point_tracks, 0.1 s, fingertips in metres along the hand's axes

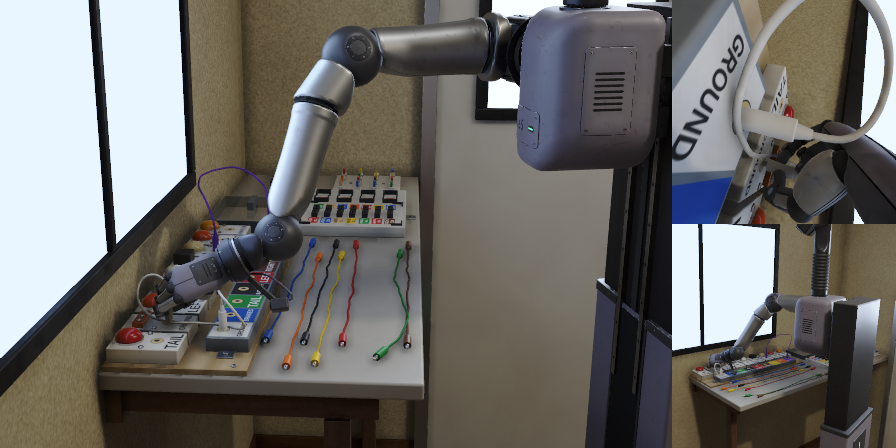R -248 128 1362, -62 51 60, -65 9 -76, 1, tips 13 28 90, 17 47 93, 6 37 53, -8 36 47. Base. Camera 543, 0 -96 -28
0: (209.1, 271.2, 1.291)
1: (170.1, 309.4, 1.370)
2: (158.7, 311.8, 1.354)
3 thumb: (0.013, 0.028, 0.090)
4 index: (0.017, 0.047, 0.093)
5 middle: (0.006, 0.037, 0.053)
6 ring: (-0.008, 0.036, 0.047)
base: (0.000, 0.000, 0.000)

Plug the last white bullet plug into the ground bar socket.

0: (209.3, 271.8, 1.290)
1: (172.4, 309.6, 1.373)
2: (156.8, 312.9, 1.351)
3 thumb: (0.015, 0.023, 0.091)
4 index: (0.015, 0.055, 0.091)
5 middle: (0.006, 0.036, 0.060)
6 ring: (-0.008, 0.035, 0.055)
